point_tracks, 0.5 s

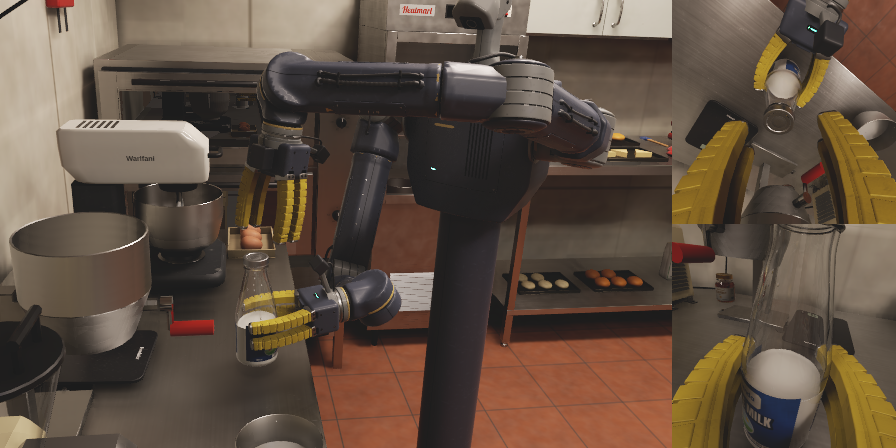R -153 172 1076, -93 15 -32, -36 -33 87, 65. L -114 13 1030, -17 95 26, 77 29 -57, 65. Camera 620, 4 -94 -33
0: (312.1, 309.4, 1.114)
1: (251.9, 335.2, 1.039)
2: (240.4, 312.0, 1.113)
10: (276.5, 159.3, 0.999)
11: (284.3, 238.6, 1.006)
12: (247.7, 223.0, 1.054)

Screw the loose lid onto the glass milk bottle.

0: (267.2, 296.0, 1.059)
1: (193.4, 313.1, 1.011)
2: (196.7, 292.6, 1.081)
10: (321.2, 152.0, 1.027)
11: (305.0, 227.5, 1.012)
12: (270.0, 205.9, 1.058)
